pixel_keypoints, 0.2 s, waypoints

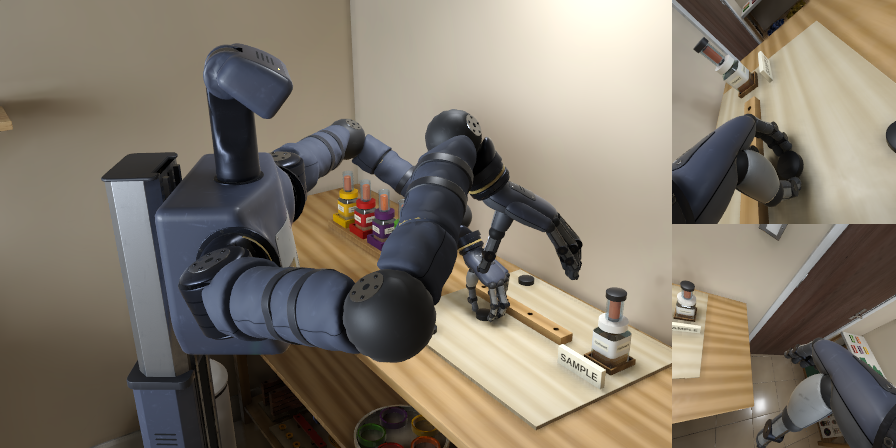R 269 58 1036, 5 92 39, 99 -2 -10, 96, tips 15 -12 123, 21 106 124, 4 106 125, -13 107 122, -28 104 102. L 334 194 1642, 5 92 39, -62 -27 74, 37, tips 15 -20 124, 24 -72 125, 6 -72 125, -10 -40 66, -22 -39 59. Base. Camera 857, -5 -92 -39

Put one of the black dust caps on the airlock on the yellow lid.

R692441500 L648557501638622499655634502t500496500i500505500m500505500r500500499l501500499 B500500500
